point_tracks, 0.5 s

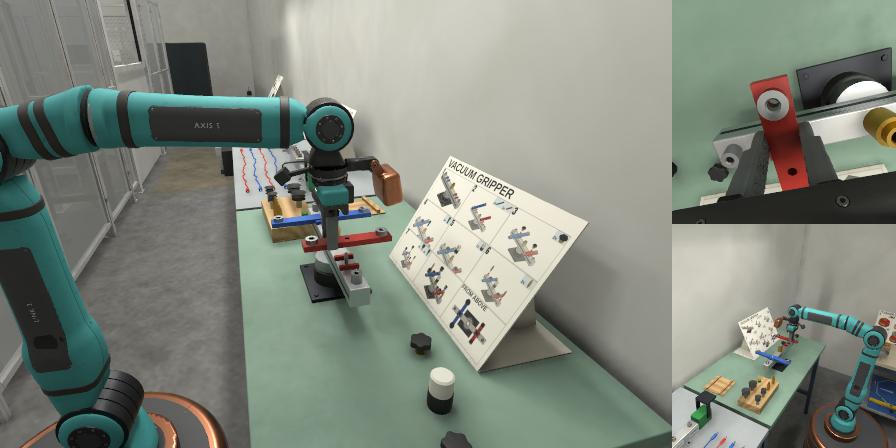R -12 30 773, 2 91 42, -25 -40 88, 29. Camera 513, -2 -91 -41
0: (327.5, 180.4, 0.723)
1: (332.0, 244.0, 0.751)
2: (326.1, 233.1, 0.795)

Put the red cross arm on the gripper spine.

0: (327.5, 186.3, 0.723)
1: (330.3, 246.3, 0.764)
2: (327.8, 241.7, 0.782)
